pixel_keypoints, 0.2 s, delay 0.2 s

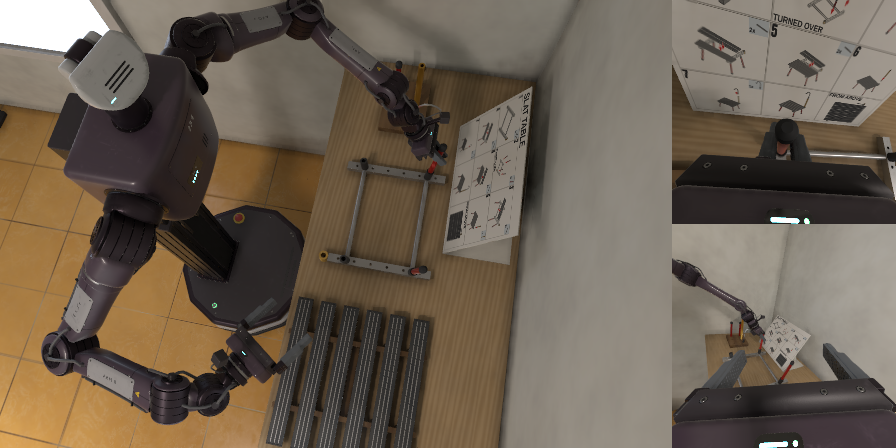R -100 203 1120, 72 -65 24, 65 53 -54, 110. L 303 -188 1542, 61 49 63, -22 86 -45, 15. Base. Camera 1541, -6 -32 -95

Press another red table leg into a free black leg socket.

R407705500 L582366504602407506604398502 B500500500
